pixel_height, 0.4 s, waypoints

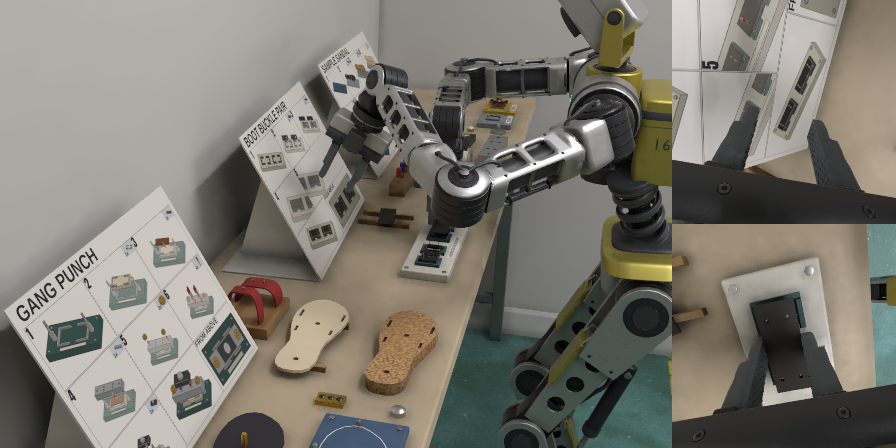R 220 717 1751, 2 100 10, 96 0 -27, 33. L 9 603 1669, -41 90 12, 87 43 -26, 47. Base. Camera 766, 0 38 92, 100 -1 0

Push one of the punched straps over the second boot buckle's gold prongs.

R441222040500500500490 L337177164 B500500500
